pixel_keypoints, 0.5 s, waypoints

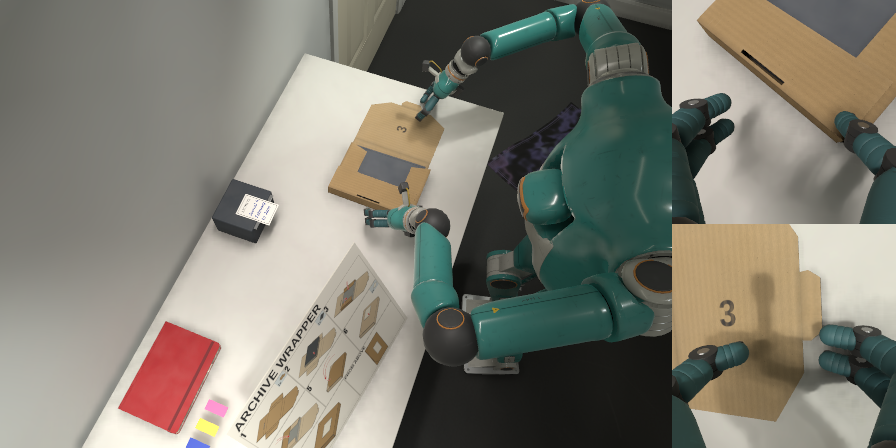R 240 -318 1505, -45 46 76, 39 -67 63, 53, tips 0 -36 133, 12 34 134, -12 35 134. L 130 -30 1332, -30 -14 94, 95 -17 28, 85, tips 0 52 146, 12 -50 147, -12 -50 146. Base. Camera 1239, -2 -44 -90

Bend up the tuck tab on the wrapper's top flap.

R598281509568335507577312510t500501499i500500499m500499499 L571492507570480508529489504t500504500i500500500m500500500 B500500500
